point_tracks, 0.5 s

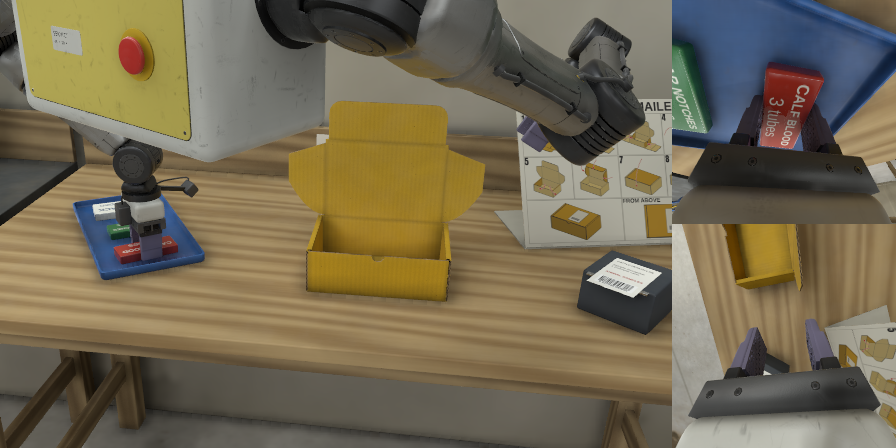R 334 -151 1198, -52 76 39, 11 -40 91, 50. L -359 42 1332, -2 91 41, 52 36 -78, 48. Base. Camera 608, 2 -91 -41
0: (576.8, 75.0, 1.151)
1: (534.1, 140.4, 1.166)
2: (528.0, 128.6, 1.230)
10: (140.1, 186.2, 1.283)
11: (151.4, 252.3, 1.306)
12: (140.3, 238.7, 1.358)
base: (0.000, 0.000, 0.000)

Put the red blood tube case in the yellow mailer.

0: (576.6, 75.0, 1.151)
1: (533.8, 140.4, 1.166)
2: (527.8, 128.6, 1.230)
10: (154.4, 140.9, 1.242)
11: (166.5, 209.2, 1.268)
12: (153.3, 198.2, 1.314)
